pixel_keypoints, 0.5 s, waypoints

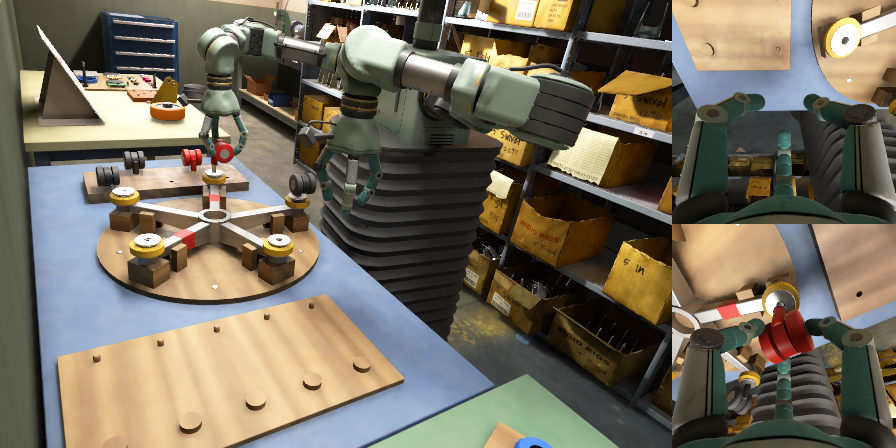R -290 -192 1181, -7 91 41, 50 -33 80, 51, tips 0 -33 146, 29 17 145, -30 17 146. L 17 -44 818, -12 90 42, -86 -31 40, 52, tips 0 34 147, 29 -17 147, -30 -17 147. Base. Camera 523, 12 -90 -42

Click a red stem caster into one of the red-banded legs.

R384319502378394508393387497t500531485i466478479m538475475 L518362500492454499525469501t500500500i500500500m500500500 B500500500
